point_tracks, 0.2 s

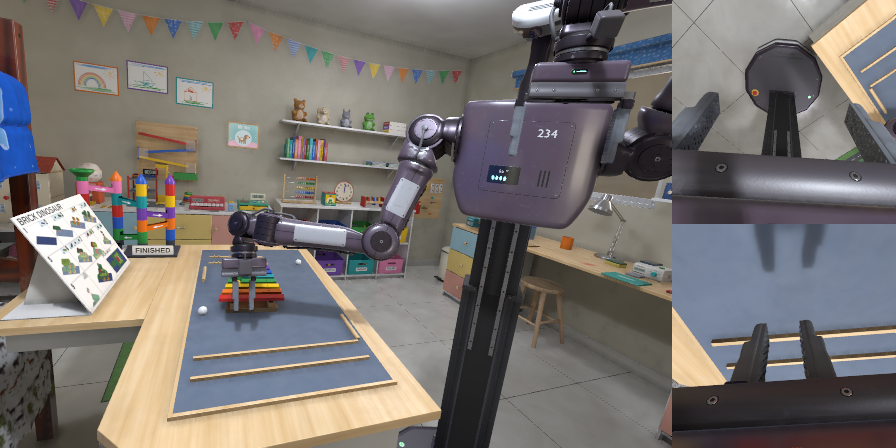R -236 209 837, 3 99 -15, 94 2 34, 26. L 335 -109 492, -9 97 20, -90 -17 41, 110. Base. Camera 484, 10 -97 -20
0: (243.1, 257.4, 0.855)
1: (233.2, 305.1, 0.829)
2: (252.0, 303.9, 0.845)
10: (577.2, 65.0, 0.468)
11: (509.7, 147.3, 0.519)
12: (611.4, 154.2, 0.466)
base: (0.000, 0.000, 0.000)

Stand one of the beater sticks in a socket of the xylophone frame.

0: (244.8, 266.3, 0.806)
1: (231.6, 317.1, 0.770)
2: (251.9, 316.8, 0.781)
10: (577.3, 65.0, 0.468)
11: (509.8, 147.3, 0.519)
12: (611.6, 154.2, 0.466)
